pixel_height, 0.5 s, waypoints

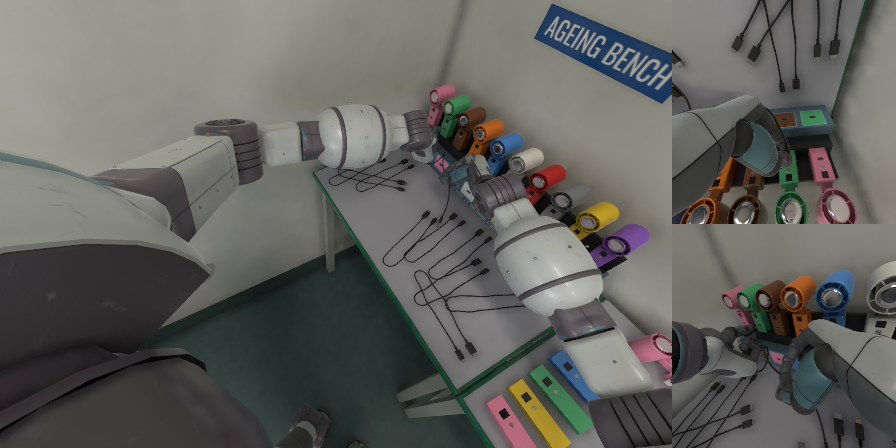R 330 636 621, -47 71 52, 74 -1 68, 0, tips 25 47 134, 30 62 135, 9 56 79. L 322 611 775, 59 9 80, -11 -98 19, 0, tips 21 -47 153, 25 -68 155, 9 -56 79. Base. Camera 743, 0 82 57, 100 0 0

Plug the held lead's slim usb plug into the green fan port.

R445173107500500500501t500510495i500491494m500500500 L436132132498501499500t502485495i502516494m500500500 B500500500
